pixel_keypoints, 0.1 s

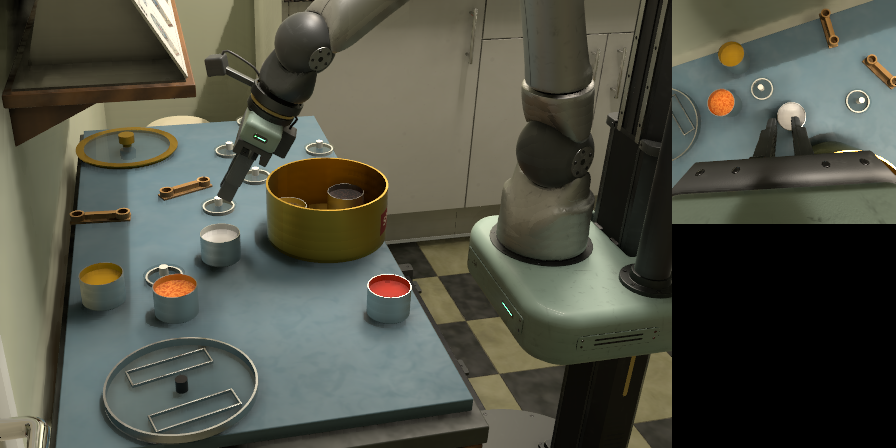R -144 -51 1123, -48 77 42, 1 -48 88, 19. Base. Camera 1452, 2 -88 -48

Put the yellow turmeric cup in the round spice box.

R408370471358481476367461477
